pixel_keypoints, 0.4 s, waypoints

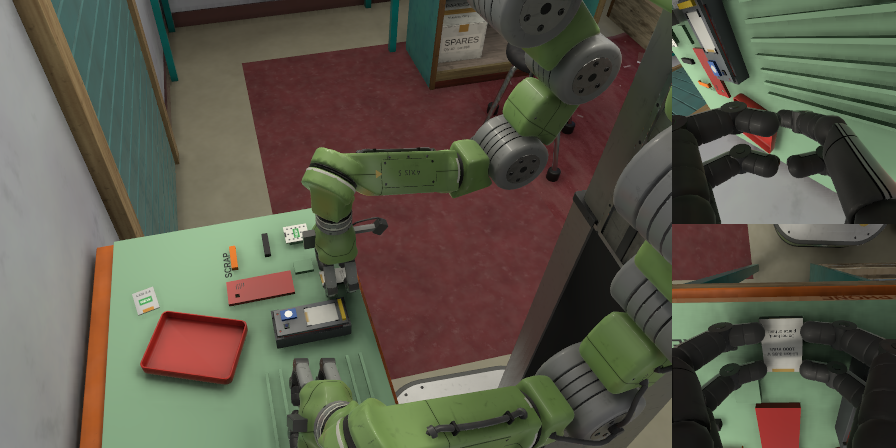R -1 98 1037, 1 67 74, 22 72 -66, 26, tips 19 -21 129, 18 20 130, -18 21 130, -18 -23 131. L -45 249 789, -31 12 94, -2 99 -13, 0, tips 0 0 147, 18 -11 108, -18 -11 109, -18 11 109. Base. Camera 1664, -2 -68 -73

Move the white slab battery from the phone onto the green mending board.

R497515501495560505502598496t500494501i500507501m500507501r500496499 L493793500t501500501i500500500m500500500r500500500 B500500500
